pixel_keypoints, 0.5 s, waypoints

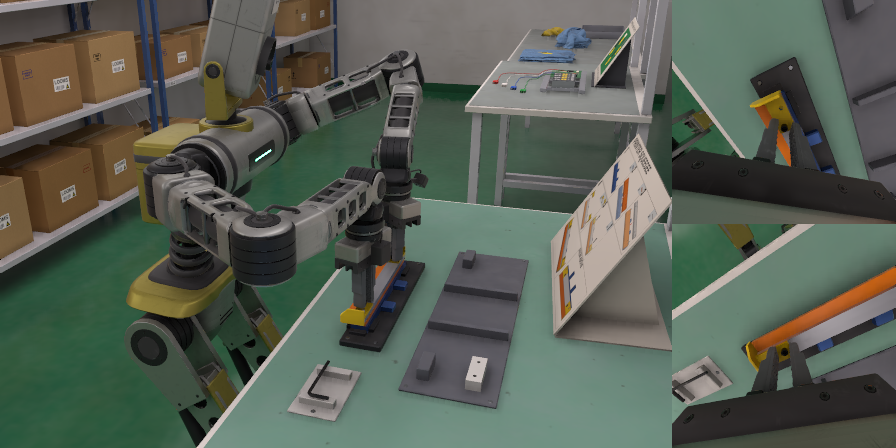R 49 130 1247, 1 93 37, 57 -31 76, 17. L 116 57 1423, 1 93 38, 54 31 -78, 17. Base. Camera 650, -1 -93 -38

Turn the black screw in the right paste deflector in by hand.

R527514500526612501527602498 L557457500562542506549539493 B500500500
